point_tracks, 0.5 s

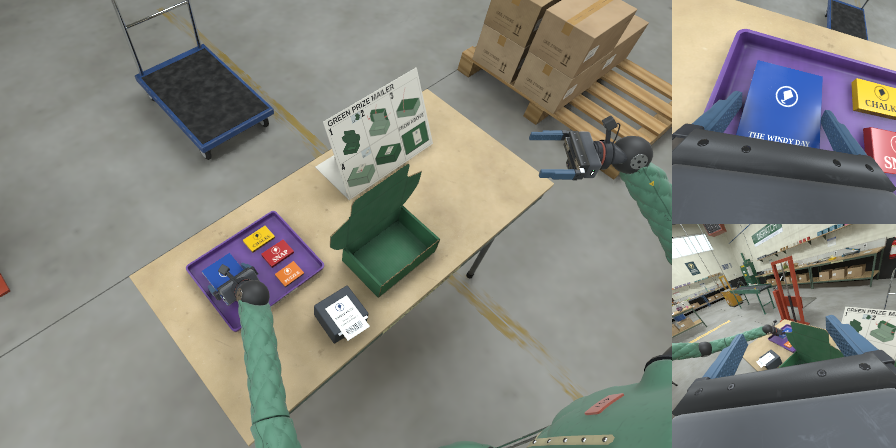R 482 -165 1157, -100 -1 5, 4 -81 58, 110. L -334 165 1514, -52 -15 84, 76 -53 37, 110. Base. Camera 1393, 3 -54 -84
0: (591.2, 153.6, 1.151)
1: (544.7, 174.1, 1.120)
2: (533.8, 133.8, 1.195)
10: (240.8, 286.7, 1.413)
11: (244.5, 264.6, 1.538)
12: (209.1, 288.8, 1.490)
base: (0.000, 0.000, 0.000)

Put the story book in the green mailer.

0: (591.1, 153.5, 1.151)
1: (544.7, 174.1, 1.120)
2: (533.7, 133.8, 1.195)
10: (240.8, 286.6, 1.413)
11: (242.4, 266.1, 1.535)
12: (211.4, 287.2, 1.493)
